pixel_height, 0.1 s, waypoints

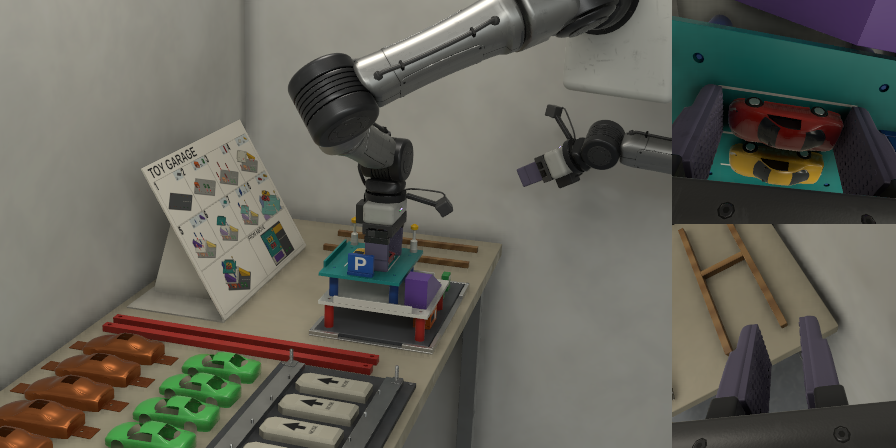R 400 539 1975, -67 50 54, 63 0 78, 23. L 93 598 1647, 0 100 0, -31 0 -95, 77. Base. Camera 724, 1 31 95, 100 -2 0

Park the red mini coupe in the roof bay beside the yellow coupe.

R528174185500500500500 L383254127500499501501 B500500500
